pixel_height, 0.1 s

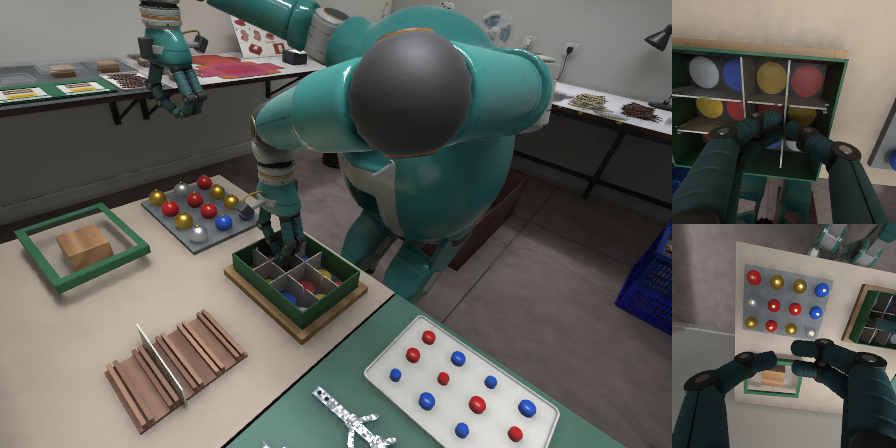R -278 239 655, 0 100 0, 87 0 -50, 13, tips 0 -15 130, 12 15 130, -12 15 130. L -65 424 502, 4 100 -5, -75 7 66, 3, tips 0 10 144, 12 -11 146, -12 -10 146. Base. Camera 478, 6 58 82, 100 -10 0

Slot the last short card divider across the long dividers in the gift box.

R177114239500500500499t500500500i500500500m500500500 L277238083500502500503t500501500i500500500m500498500 B500500500
